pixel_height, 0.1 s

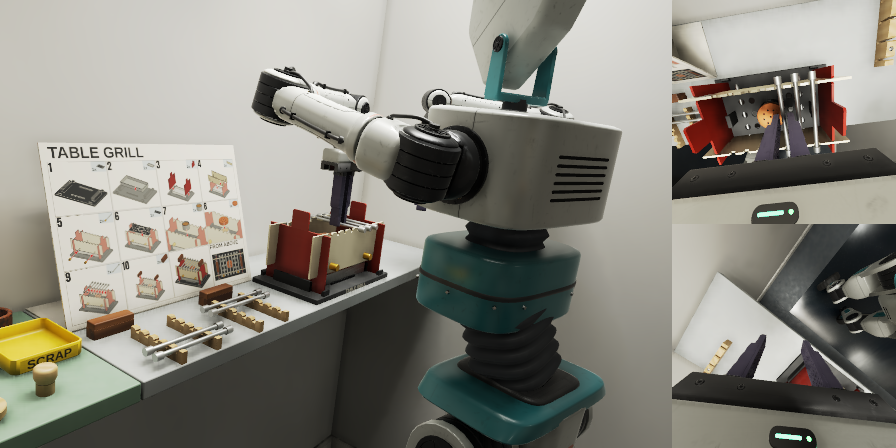R 245 214 1348, 0 100 1, -7 1 -100, 66. L 35 254 1212, -1 100 0, 56 1 83, 14. Base. Camera 397, 2 21 98, 99 -12 0

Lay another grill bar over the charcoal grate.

R419202183 L337218145500500500508 B500500500
